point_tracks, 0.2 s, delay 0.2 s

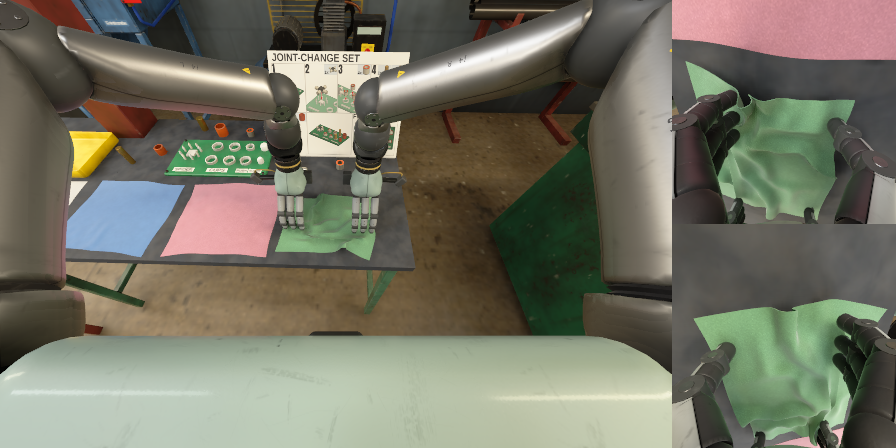R 74 -34 637, 0 68 73, -3 73 -68, 103, tips 0 -61 145, 23 60 146, 0 60 147, -23 61 147. L -114 -40 641, -1 67 74, 3 -74 67, 92, tips 0 55 145, 23 -53 147, 0 -54 147, -23 -56 147. Base. Head 0 57. Camera 534, 0 -54 -84
0: (365.4, 175.9, 0.549)
1: (360.1, 197.0, 0.679)
2: (362.1, 227.3, 0.595)
3: (0.000, -0.061, 0.145)
4: (0.023, 0.060, 0.146)
5: (0.000, 0.060, 0.147)
6: (-0.023, 0.061, 0.147)
10: (289.4, 174.2, 0.553)
11: (298.1, 196.4, 0.679)
12: (292.2, 223.6, 0.604)
13: (0.000, 0.055, 0.145)
14: (0.023, -0.053, 0.147)
15: (0.000, -0.054, 0.147)
16: (-0.023, -0.056, 0.147)
base: (0.000, 0.000, 0.000)
head: (0.000, 1.000)

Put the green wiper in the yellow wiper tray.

0: (366.0, 171.0, 0.559)
1: (360.4, 195.9, 0.686)
2: (363.2, 223.6, 0.592)
3: (0.000, -0.064, 0.145)
5: (0.000, 0.059, 0.147)
6: (-0.023, 0.060, 0.146)
10: (289.7, 168.9, 0.564)
11: (298.0, 194.9, 0.687)
12: (291.7, 219.3, 0.604)
15: (0.000, -0.054, 0.146)
head: (0.001, 1.000)
